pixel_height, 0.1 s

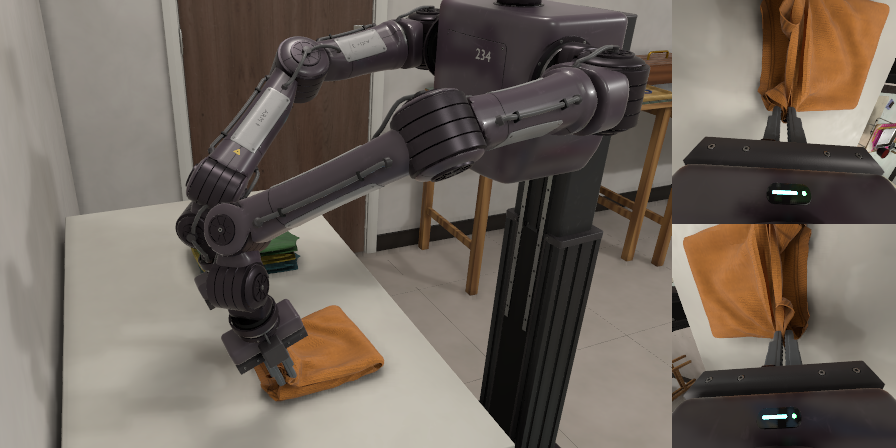R -135 631 889, 36 93 3, -85 34 -39, 4. L -73 631 751, 25 93 26, 85 -34 40, 9. Base. Camera 685, 1 44 90, 100 -1 0

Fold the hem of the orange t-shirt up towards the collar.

R252320055500500500525 L281372055500500500521 B500500500
